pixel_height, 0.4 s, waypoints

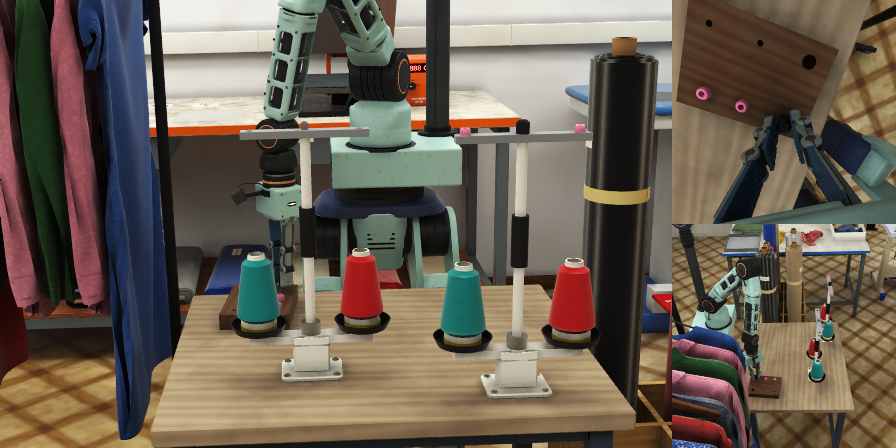R -118 593 1836, 0 100 0, -52 0 85, 19. Base. Camera 656, -1 26 97, 100 2 0

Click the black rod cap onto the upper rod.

R283240139500489500490 B500500500
